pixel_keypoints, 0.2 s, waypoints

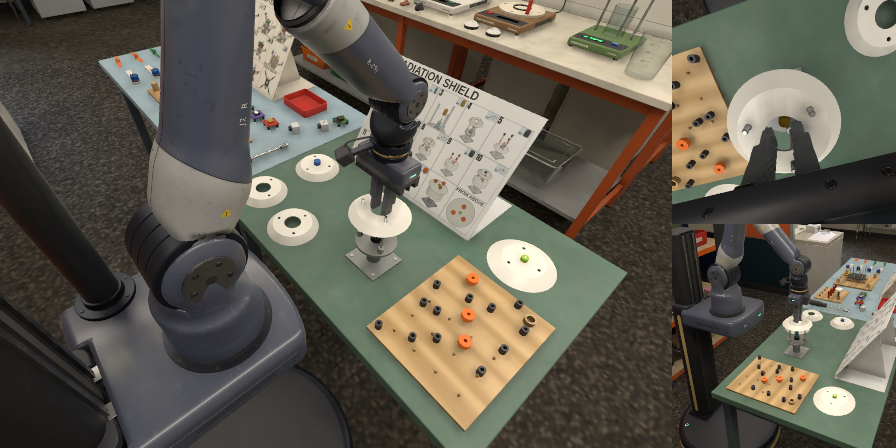R 86 -35 702, -2 70 72, -64 -56 53, 18. Base. Camera 644, 2 -69 -72

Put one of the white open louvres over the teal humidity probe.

R550412530551495525535477528 B500500500
